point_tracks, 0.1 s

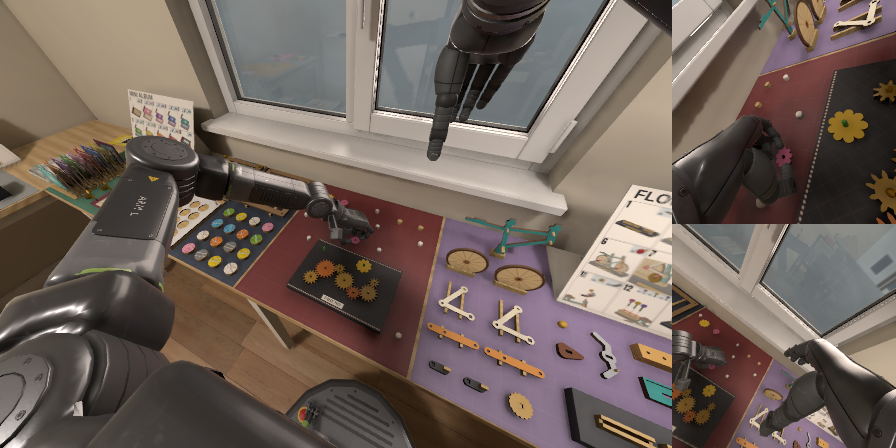R 141 -128 303, 3 67 74, 40 -69 61, 96, tips 15 -12 123, 21 106 124, 4 106 125, -13 107 122, -28 104 102. L 61 55 713, 3 67 74, -95 25 -18, 13, tips 18 -27 106, 18 -66 108, 6 -45 65, -10 -42 58, -21 -41 52. Camera 575, -3 -67 -74
0: (478.4, 4.7, 0.215)
1: (433.8, 149.0, 0.268)
2: (443.8, 111.8, 0.339)
3: (0.015, -0.012, 0.123)
4: (0.021, 0.106, 0.124)
5: (0.004, 0.106, 0.125)
6: (-0.013, 0.107, 0.122)
7: (-0.028, 0.104, 0.102)
10: (355.8, 214.0, 0.624)
11: (349.4, 241.7, 0.710)
12: (359.2, 238.9, 0.716)
13: (0.018, -0.027, 0.106)
14: (0.018, -0.066, 0.108)
15: (0.006, -0.045, 0.065)
16: (-0.010, -0.042, 0.058)
17: (-0.021, -0.041, 0.052)

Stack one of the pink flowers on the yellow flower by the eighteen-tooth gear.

0: (478.4, 4.9, 0.215)
1: (433.8, 149.2, 0.268)
2: (443.8, 111.9, 0.338)
10: (357.3, 214.5, 0.607)
11: (351.4, 243.3, 0.691)
12: (359.7, 239.6, 0.700)
13: (0.017, -0.030, 0.105)
14: (0.018, -0.064, 0.106)
15: (0.006, -0.044, 0.066)
16: (-0.010, -0.042, 0.059)
17: (-0.021, -0.040, 0.054)
